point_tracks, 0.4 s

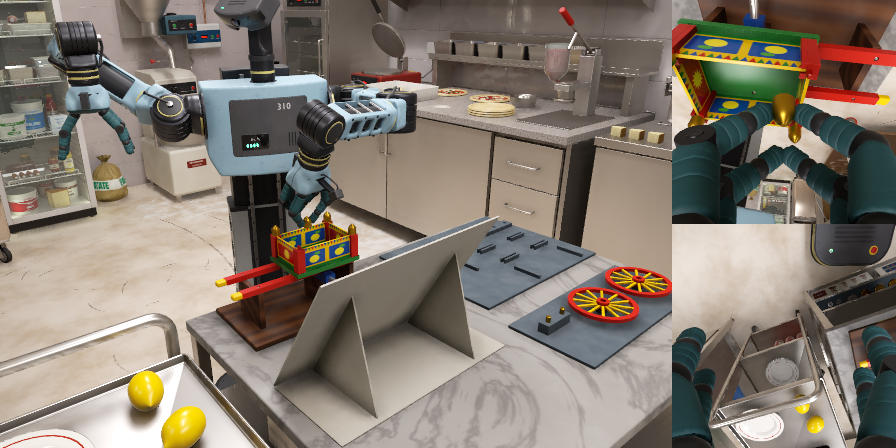R -504 -158 1189, 2 93 37, 96 -12 25, 112, tips 19 -66 131, 19 66 131, -19 66 131, -19 -66 131. L -70 -20 1154, -20 72 66, -77 31 -56, 12, tips 18 14 130, 19 -14 131, -19 -6 128, -19 5 128. Base. Camera 645, -2 -93 -37
0: (85.3, 90.1, 1.145)
1: (62.2, 150.8, 1.173)
2: (128.8, 145.1, 1.206)
3: (0.019, -0.066, 0.131)
4: (0.019, 0.066, 0.131)
5: (-0.019, 0.066, 0.131)
6: (-0.019, -0.066, 0.131)
10: (310.5, 166.9, 1.075)
11: (294.3, 215.6, 1.145)
12: (306.8, 211.0, 1.163)
13: (0.018, 0.014, 0.130)
14: (0.019, -0.014, 0.131)
15: (-0.019, -0.006, 0.128)
16: (-0.019, 0.005, 0.128)
base: (0.000, 0.000, 0.000)

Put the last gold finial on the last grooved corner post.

0: (85.7, 89.9, 1.145)
1: (62.7, 150.6, 1.173)
2: (129.2, 144.9, 1.206)
10: (303.1, 184.3, 1.076)
11: (288.7, 230.1, 1.150)
12: (297.0, 227.6, 1.161)
13: (0.018, 0.002, 0.126)
14: (0.019, 0.004, 0.122)
15: (-0.019, 0.003, 0.124)
16: (-0.019, -0.004, 0.123)
